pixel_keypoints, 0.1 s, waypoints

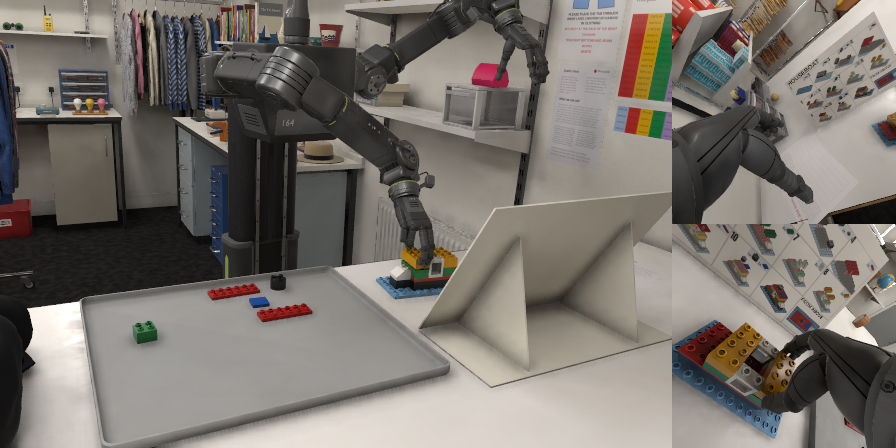R 164 62 1183, -5 95 29, 33 29 -90, 58, tips 13 5 104, 20 75 105, 5 75 105, -8 36 47, -18 35 43. L 402 -324 1284, -5 96 29, -59 -26 76, 81, tips 13 10 103, 18 -89 104, 3 -89 105, -11 -90 102, -24 -88 86. Base. Camera 471, 5 -95 -29

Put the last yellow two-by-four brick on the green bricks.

R584464502571540497585556508t502532495i499482499m500484497r500500500l501499501 L686196500661279500698283500 B500500500
